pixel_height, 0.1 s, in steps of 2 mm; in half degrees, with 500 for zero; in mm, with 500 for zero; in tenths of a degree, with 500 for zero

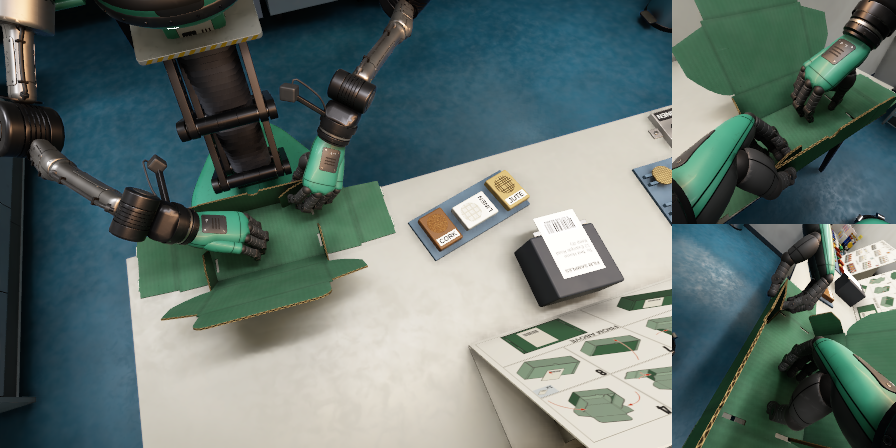R -201 697 270, 0 100 -1, 98 0 18, 43, tips 15 18 124, 21 76 125, 3 76 125, -13 77 122, -27 78 109. L -96 666 363, -52 85 6, -3 -10 99, 14, tips 14 -32 123, 20 -59 124, 5 -63 124, -13 -60 122, -28 -61 109. Base. Camera 1565, -2 92 40, 100 2 0

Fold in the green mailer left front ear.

R239243427500500503502t500500500i501504501m501500500l500500500 L293192449503503484516t501509501i500486501m500491501r500487500l500490500 B500500500
